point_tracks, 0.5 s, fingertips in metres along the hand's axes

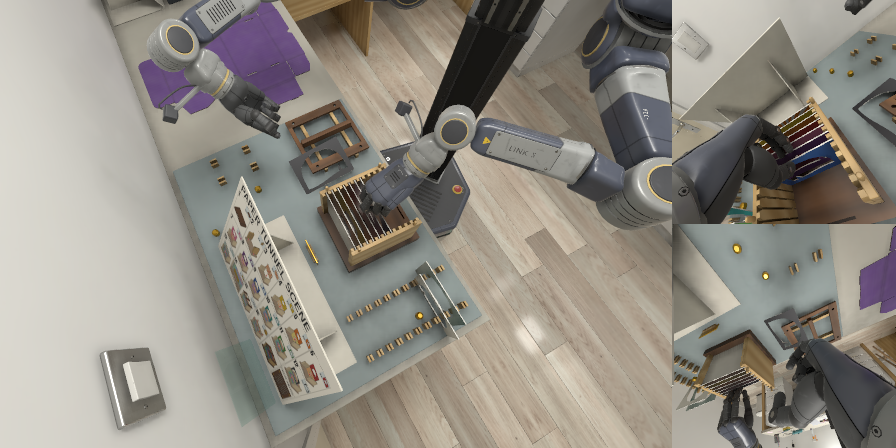R -119 -188 663, 83 55 11, -5 -12 99, 23, tips 17 21 107, 16 73 107, 6 44 74, -10 40 66, -21 39 60. L 91 -51 709, -6 37 93, 86 -46 24, 12, tips 15 -34 124, 24 -60 125, 6 -60 125, -10 -41 65, -22 -40 58. Base. Camera 813, -1 -33 -94
0: (230.6, 101.7, 0.651)
1: (277.9, 133.3, 0.642)
2: (280.5, 136.5, 0.685)
3 thumb: (0.017, 0.021, 0.107)
4 index: (0.016, 0.073, 0.107)
5 middle: (0.006, 0.044, 0.074)
6 ring: (-0.010, 0.040, 0.066)
7 little: (-0.021, 0.039, 0.060)
10: (385.6, 173.2, 0.598)
11: (380.5, 197.7, 0.713)
12: (369.0, 203.8, 0.705)
13 thumb: (0.015, -0.034, 0.124)
14 index: (0.024, -0.060, 0.125)
15 middle: (0.006, -0.060, 0.125)
16 ring: (-0.010, -0.041, 0.065)
17 little: (-0.022, -0.040, 0.058)
base: (0.000, 0.000, 0.000)

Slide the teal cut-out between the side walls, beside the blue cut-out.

0: (230.6, 101.7, 0.651)
1: (277.9, 133.3, 0.642)
2: (280.5, 136.6, 0.685)
10: (390.5, 168.1, 0.566)
11: (382.4, 195.6, 0.680)
12: (374.3, 199.9, 0.675)
13 thumb: (0.015, -0.042, 0.122)
14 index: (0.023, -0.056, 0.124)
15 middle: (0.006, -0.055, 0.124)
17 little: (-0.021, -0.039, 0.058)
